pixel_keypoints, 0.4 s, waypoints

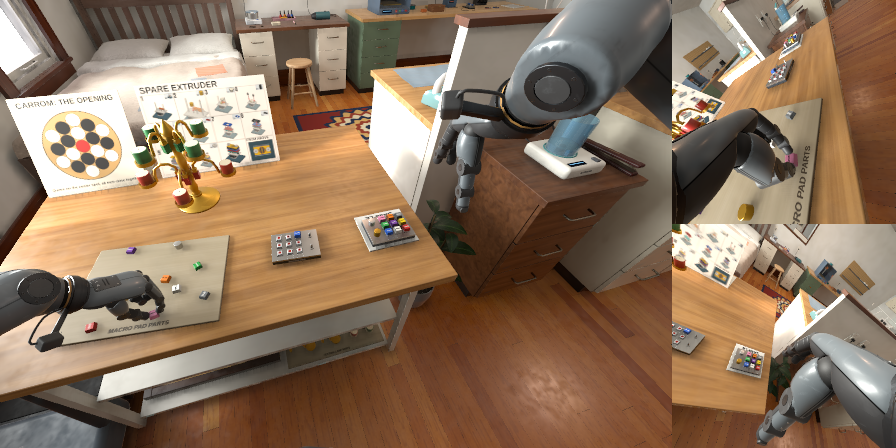R 184 -72 430, 0 70 72, 7 -72 69, 96, tips 17 -13 122, 29 106 124, 6 107 125, -18 107 121. L -407 189 604, 3 68 73, -67 56 -49, 2, tips 16 -34 124, 25 -60 125, 6 -44 72, -13 -40 64. Camera 1401, 0 -69 -72

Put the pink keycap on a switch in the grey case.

R645313500 L356515547375569543382564535t501497499i500503499m500500500r500500500
